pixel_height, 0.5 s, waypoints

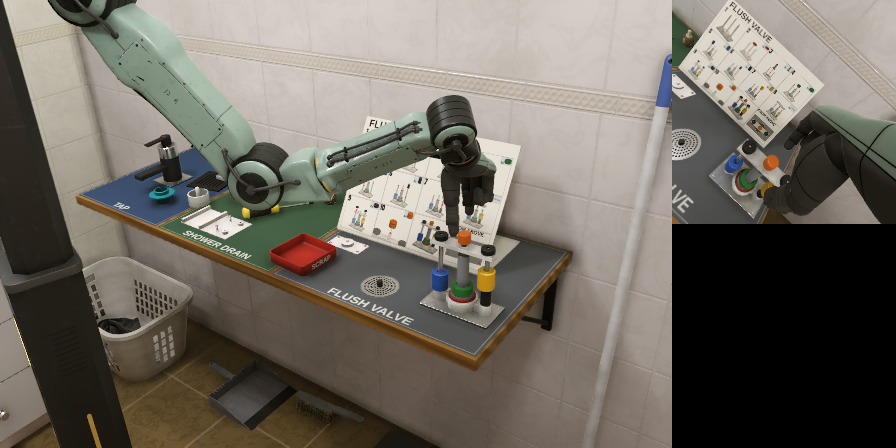R 205 576 1094, 0 100 0, 48 0 88, 43, tips 19 17 149, 19 104 150, 8 52 90, -13 48 80. Base. Camera 802, -3 47 88, 100 6 0

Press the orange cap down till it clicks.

R433190286500500500504t500495500i500497499m500500500r500500500 B500500500
